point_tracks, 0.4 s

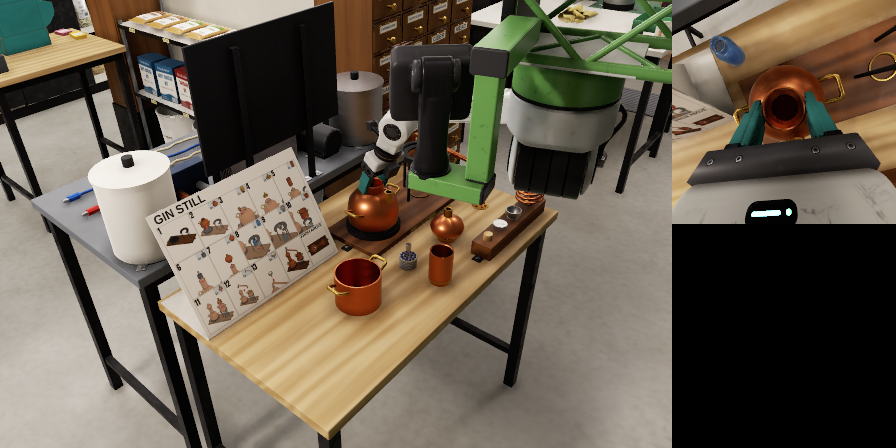R 98 -105 1528, -21 57 79, 80 -36 48, 56. Base. Camera 921, -4 -83 -56
0: (384.9, 152.7, 1.433)
1: (360.8, 187.8, 1.510)
2: (383.0, 178.3, 1.546)
base: (0.000, 0.000, 0.000)

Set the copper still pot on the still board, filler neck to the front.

0: (384.8, 152.9, 1.433)
1: (358.2, 189.1, 1.506)
2: (385.4, 177.3, 1.550)
